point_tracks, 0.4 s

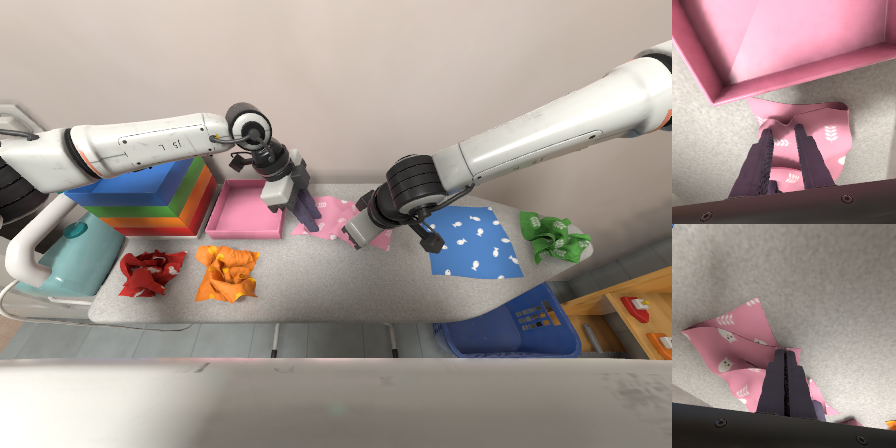R 48 30 526, -20 31 93, -77 54 -35, 2. L -53 -7 552, 34 57 75, 12 -81 57, 28. Base. Head 0 55. Camera 1344, 0 -58 -82
0: (374.1, 219.4, 0.415)
1: (358.8, 233.3, 0.530)
2: (351.9, 238.4, 0.522)
10: (289.6, 186.1, 0.462)
11: (315.0, 212.4, 0.566)
12: (311.5, 228.2, 0.538)
base: (0.000, 0.000, 0.000)
head: (0.001, 0.959)

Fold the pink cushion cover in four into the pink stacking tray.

0: (373.8, 219.8, 0.416)
1: (358.3, 233.8, 0.531)
2: (351.8, 238.7, 0.524)
10: (289.9, 187.5, 0.466)
11: (315.0, 213.9, 0.568)
12: (311.8, 228.5, 0.542)
head: (-0.001, 0.958)
